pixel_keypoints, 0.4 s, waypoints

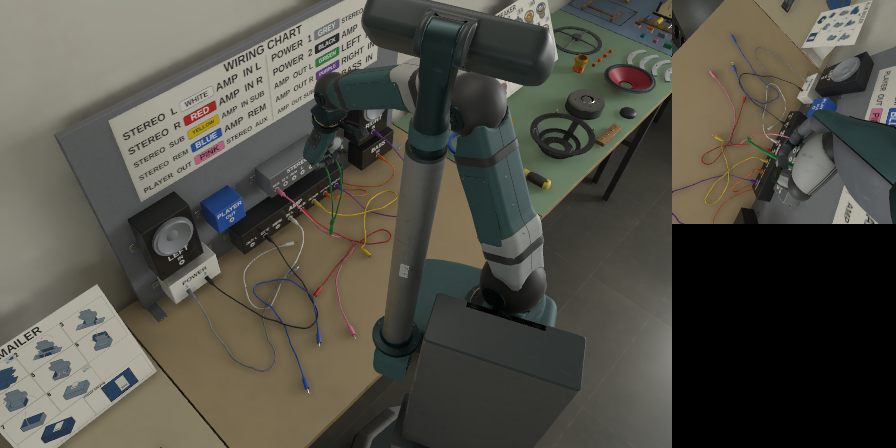R -6 -154 1332, 39 16 91, -78 59 23, 0, tips 17 39 107, 19 51 108, 7 45 63. Base. Camera 1326, 0 -64 -77

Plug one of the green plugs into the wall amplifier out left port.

R547391498570407495562421495t501507496i501494496m500500500 B500500500
